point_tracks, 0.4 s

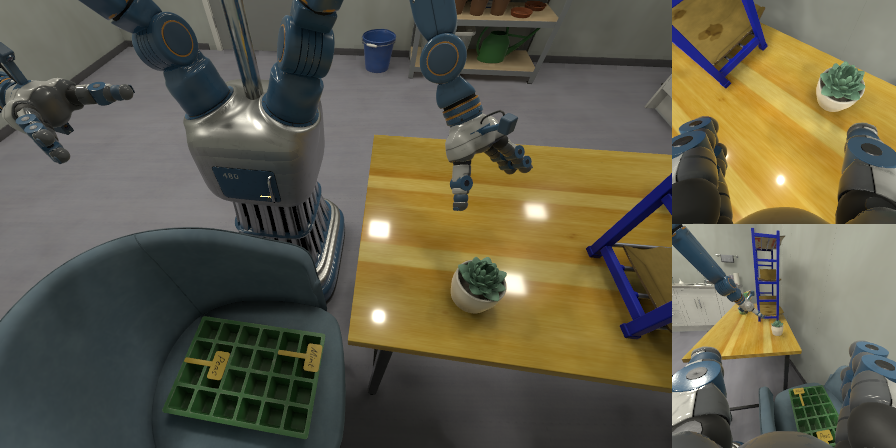R -375 -162 459, 95 27 -16, -31 76 -56, 115, tips 0 -72 116, 15 70 117, -15 70 117. L 271 -77 542, 45 87 22, -83 49 -25, 115, tips 0 72 116, 15 -71 117, -15 -71 117. Camera 1292, -3 -62 -78
0: (23.1, 98.7, 0.478)
1: (117.7, 91.8, 0.497)
2: (47.9, 142.6, 0.421)
3: (0.000, -0.072, 0.116)
4: (0.015, 0.070, 0.117)
5: (-0.015, 0.070, 0.117)
10: (463.7, 116.3, 0.516)
11: (460.0, 197.8, 0.525)
12: (513.5, 163.2, 0.559)
13: (0.000, 0.072, 0.116)
14: (0.015, -0.071, 0.117)
15: (-0.015, -0.071, 0.117)

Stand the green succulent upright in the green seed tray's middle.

0: (23.0, 98.7, 0.478)
1: (117.6, 91.8, 0.497)
2: (47.9, 142.6, 0.421)
10: (434.6, 157.6, 0.510)
11: (432.2, 239.8, 0.506)
12: (488.4, 205.0, 0.546)
